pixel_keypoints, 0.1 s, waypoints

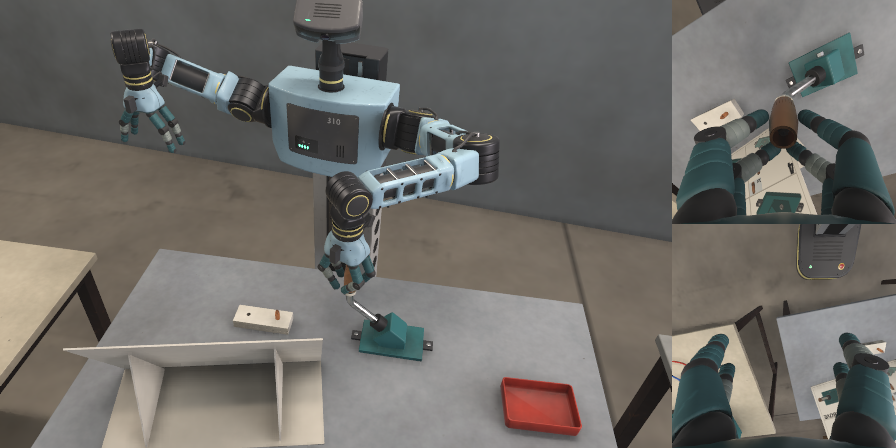R -433 -203 1259, -1 77 64, 94 23 -27, 112, tips 19 -66 131, 19 66 131, -19 66 131, -19 -66 131. L 20 119 1092, -2 77 64, 82 37 -43, 29, tips 19 22 130, 19 -23 130, -19 -10 127, -19 10 127. Base. Camera 972, 1 -77 -63

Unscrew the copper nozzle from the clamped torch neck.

R306300500294363500341379500t500500500i500500500m500500500r500500500 L507516504513595497500569511t500501500i500500500m500491503r500509503 B500500500
